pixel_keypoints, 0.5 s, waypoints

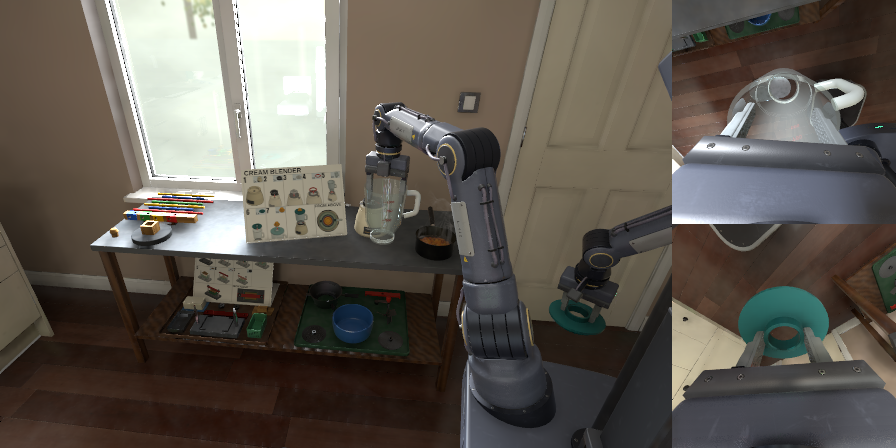R 624 224 972, 18 76 62, -71 -34 62, 55. L 140 -77 1069, 0 88 48, 92 19 -34, 80. Base. Camera 811, 0 -88 -48

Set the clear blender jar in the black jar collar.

R751582500754637503726619497 L551396500567462499530453501 B513494502
